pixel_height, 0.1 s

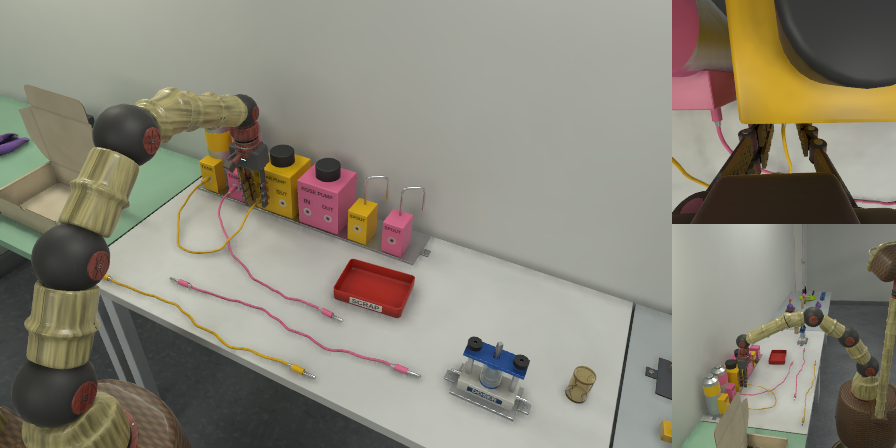R -221 885 1215, 4 100 7, 89 0 -46, 33. Base. Camera 954, 0 63 78, 100 0 0

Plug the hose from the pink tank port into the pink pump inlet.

R256197070500500500501 B500500500
